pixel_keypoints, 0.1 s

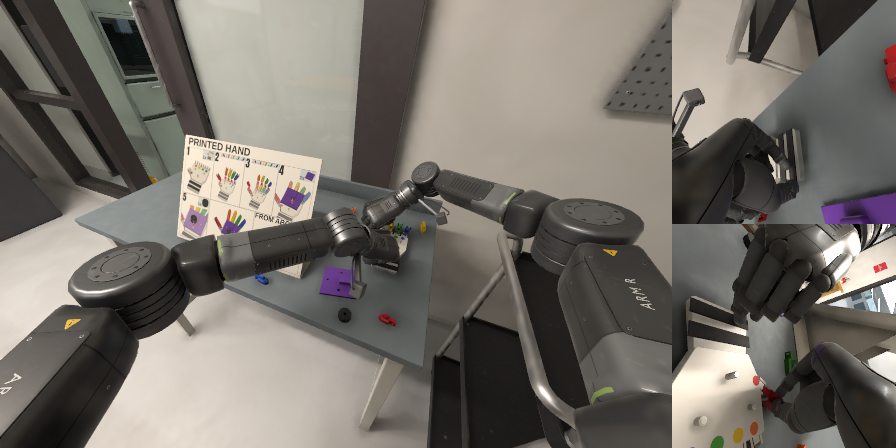R 101 25 679, -29 51 81, -85 26 -46, 0, tips 14 38 124, 16 55 125, 7 45 62, -10 43 56, -22 42 51. L 105 99 595, -7 38 92, -99 5 -10, 5, tips 15 -32 125, 15 -61 125, 6 -44 74, -10 -40 66, -21 -40 60. Base. Head -14 32. Camera 471, 3 -78 -62

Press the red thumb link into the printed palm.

R551480504534510503529513503t500502499i501497500m500500501r500500500l500500500 L550537509532556506543555508t501500500i500497501m500500500r500500500l500500500 B500500500
